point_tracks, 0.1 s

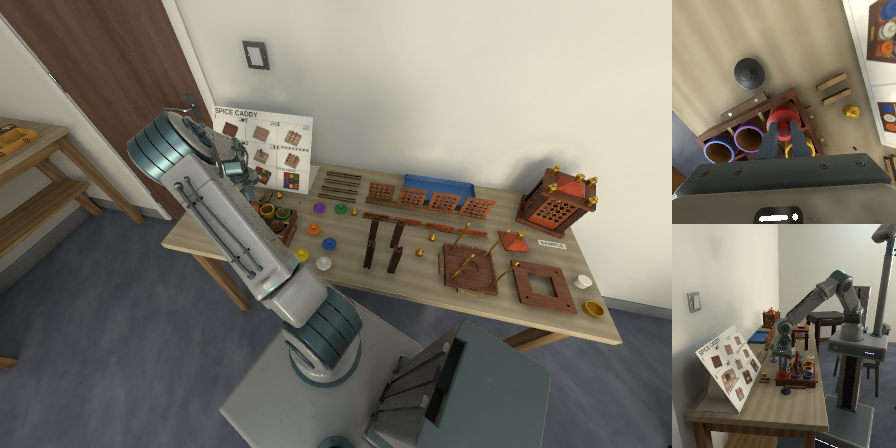R -318 -81 905, 0 62 79, 58 -64 50, 16. Base. Head -55 52. Camera 743, 0 -62 -79
0: (238.8, 176.1, 0.811)
1: (245.2, 204.0, 0.896)
2: (252.7, 198.1, 0.914)
base: (0.000, 0.000, 0.000)
head: (-0.953, 0.907)

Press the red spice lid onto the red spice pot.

0: (240.1, 178.6, 0.819)
1: (248.0, 204.6, 0.909)
2: (252.1, 201.4, 0.919)
